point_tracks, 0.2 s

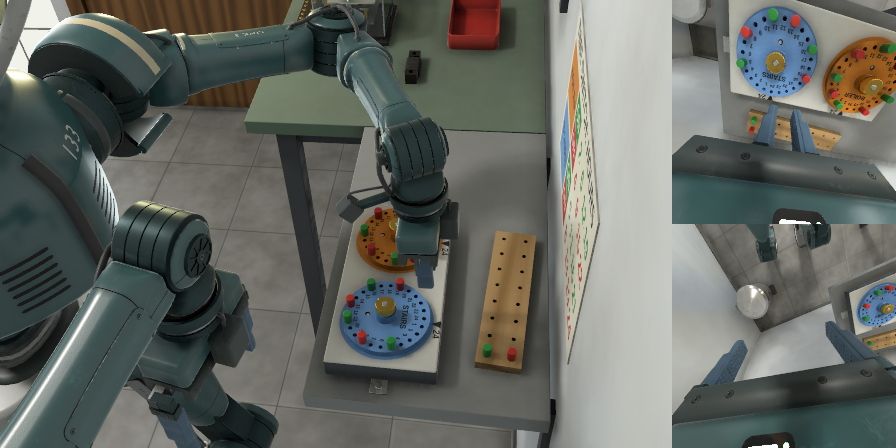R -116 160 749, 9 69 72, 36 -70 62, 110. L 118 61 1000, 15 69 71, 18 -72 67, 20. Base. Camera 885, -9 -69 -72
0: (187.5, 312.9, 0.663)
1: (184.0, 445.9, 0.709)
2: (244.7, 335.0, 0.789)
10: (418.9, 204.6, 0.915)
11: (427.1, 258.4, 1.014)
12: (424.1, 281.8, 0.987)
base: (0.000, 0.000, 0.000)

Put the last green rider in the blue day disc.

0: (187.3, 313.2, 0.663)
1: (183.8, 446.2, 0.708)
2: (244.5, 335.2, 0.789)
10: (447.6, 227.0, 0.900)
11: (453.4, 279.3, 0.998)
12: (451.2, 303.6, 0.972)
